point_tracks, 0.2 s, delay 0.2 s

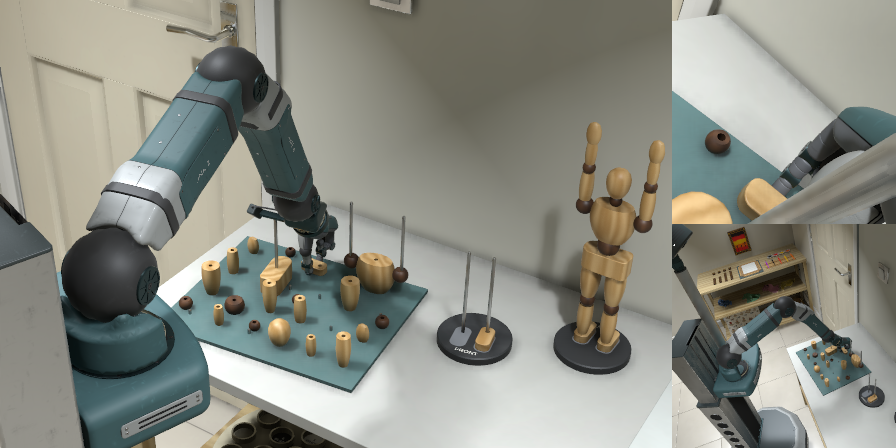R -38 71 2061, -7 82 57, 50 -46 73, 12, tips 15 26 124, 15 62 125, 6 44 69. Camera 1194, 0 -84 -54
0: (318.6, 207.3, 1.993)
1: (309.9, 265.6, 2.050)
2: (318.7, 257.2, 2.073)
3: (0.015, 0.026, 0.124)
4: (0.015, 0.062, 0.125)
5: (0.006, 0.044, 0.069)

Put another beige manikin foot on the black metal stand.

0: (318.8, 176.6, 1.959)
1: (311.6, 235.2, 2.020)
2: (317.2, 230.0, 2.035)
3: (0.015, 0.034, 0.123)
4: (0.016, 0.055, 0.123)
5: (0.006, 0.044, 0.065)
